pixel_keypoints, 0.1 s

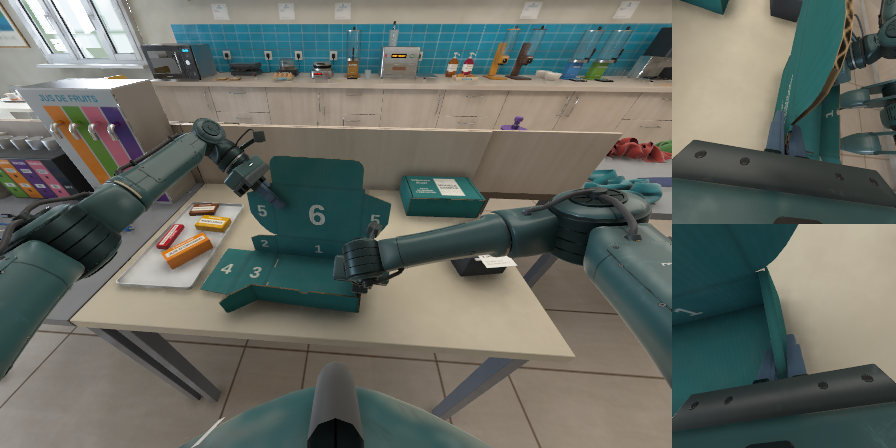R 59 131 573, 7 34 94, 99 9 -11, 9. L -136 -51 566, 69 65 31, -13 54 -83, 2. Base. Head 0 40. Camera 501, 0 -77 -64

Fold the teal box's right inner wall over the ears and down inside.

R523570517518580513526581515 L405415501443471505445466495 E500501
